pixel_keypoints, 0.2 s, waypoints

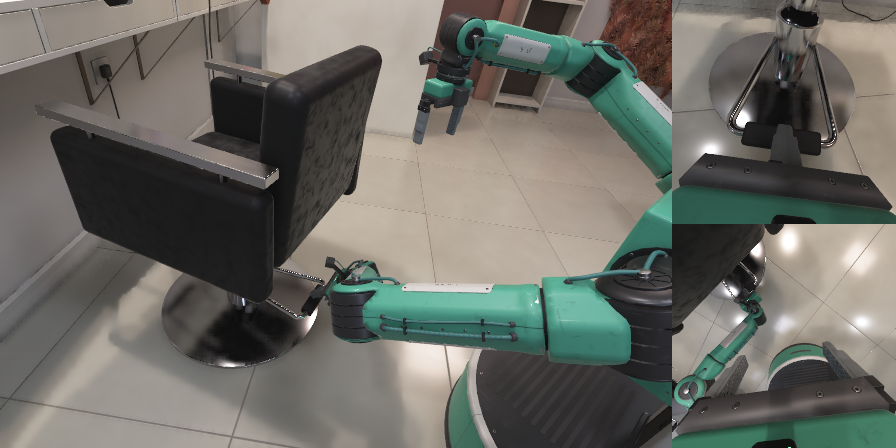R 230 -210 863, -10 80 59, 78 -30 55, 110. L -65 217 1159, -73 34 60, 39 -51 77, 0. Camera 1037, 10 -80 -59

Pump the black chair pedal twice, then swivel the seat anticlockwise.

R611285503578372503614358503 L505606525479615524476621524
